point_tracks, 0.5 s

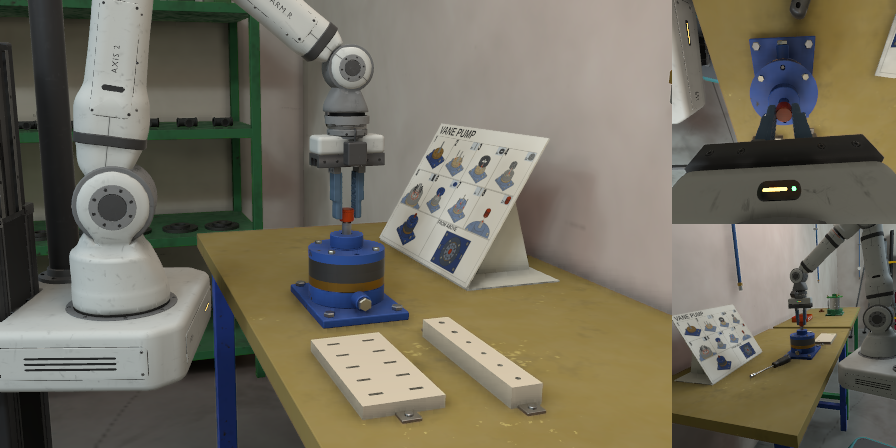R 17 -22 1135, 0 98 20, 94 -7 35, 21. Base. Camera 368, 0 -98 -20
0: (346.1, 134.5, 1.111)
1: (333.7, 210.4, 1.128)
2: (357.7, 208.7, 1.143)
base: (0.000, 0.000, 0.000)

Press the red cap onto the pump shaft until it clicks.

0: (346.0, 147.7, 1.115)
1: (339.9, 222.7, 1.136)
2: (351.5, 221.8, 1.143)
